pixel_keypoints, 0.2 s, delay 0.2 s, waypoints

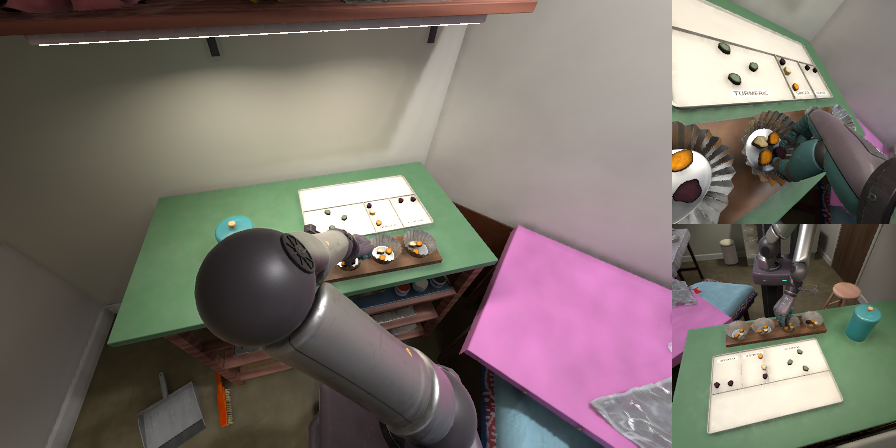R 51 111 787, 0 67 74, 57 -61 55, 8, tips 15 29 125, 15 61 126, 7 44 67, -10 41 60, -21 40 54. Base. Camera 691, 0 -67 -74

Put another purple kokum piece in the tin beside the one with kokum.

R517515501512558497519546504t500495500i500507500m500499502r500500503l500500501 B499500500
